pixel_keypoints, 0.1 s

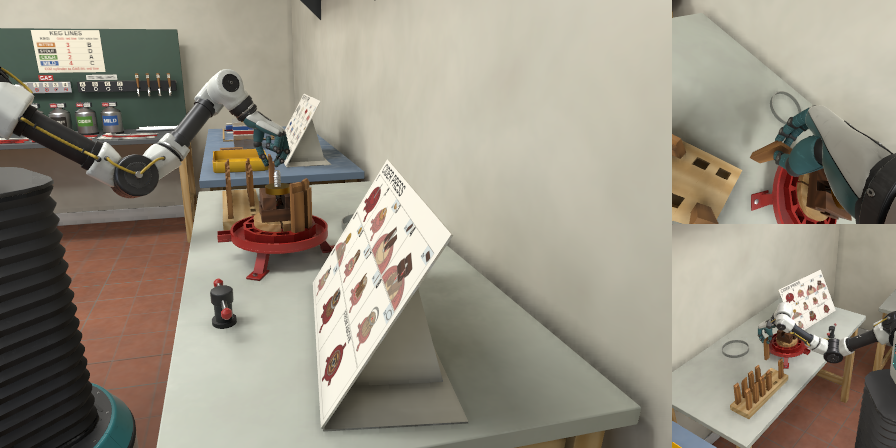R -173 -167 1284, 0 95 33, 98 -7 21, 10, tips 15 35 124, 23 59 125, 6 59 125, -10 41 57, -21 40 52. Base. Camera 454, 0 -94 -33

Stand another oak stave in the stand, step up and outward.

R444334466441405468449405466t500510497i499494498m500496498r499501499l500500500 B500500500
